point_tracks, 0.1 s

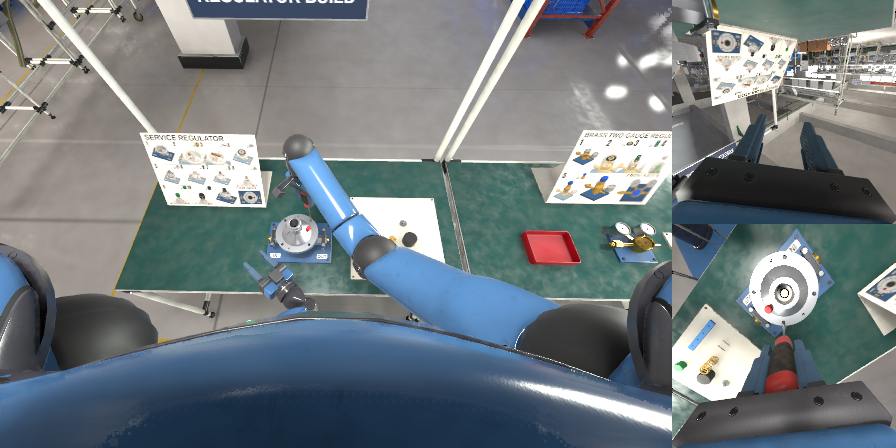R -92 -80 827, 0 45 89, -83 -50 25, 30. L -251 115 801, -75 -60 27, -64 56 -53, 49. Base. Camera 942, 0 -45 -89
0: (302.2, 175.1, 0.720)
1: (312.6, 201.7, 0.821)
2: (300.2, 194.3, 0.834)
10: (281.0, 285.6, 0.769)
11: (245.1, 267.0, 0.783)
12: (262.9, 253.0, 0.819)
base: (0.000, 0.000, 0.000)

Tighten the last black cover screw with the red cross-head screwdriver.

0: (301.9, 174.8, 0.720)
1: (309.3, 198.2, 0.826)
2: (302.9, 197.5, 0.827)
10: (281.0, 285.7, 0.769)
11: (245.2, 267.0, 0.783)
12: (262.9, 253.0, 0.819)
